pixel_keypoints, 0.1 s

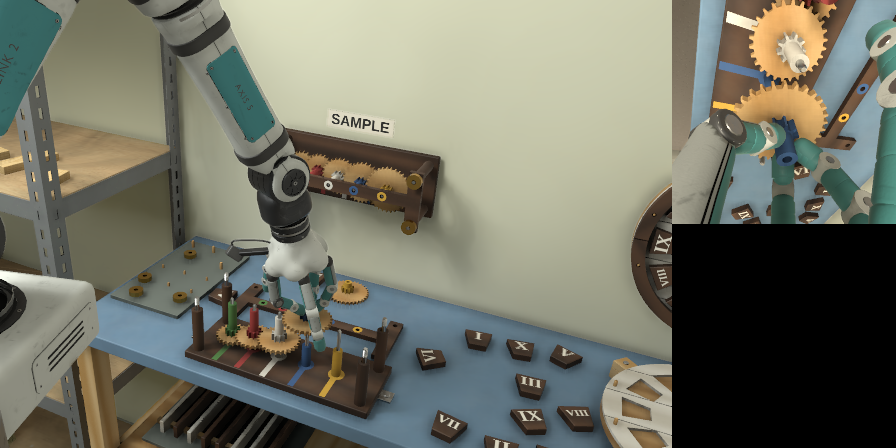R -48 135 996, 13 82 56, 84 -39 38, 11, tips 0 -12 143, 89 -29 145, 9 11 145, -9 11 145, -89 -29 145. Base. Camera 688, 6 -90 -43

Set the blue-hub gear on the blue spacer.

R458538502466628504476619500t500506496i500500500m493496496r506495496l500500500 B500500500
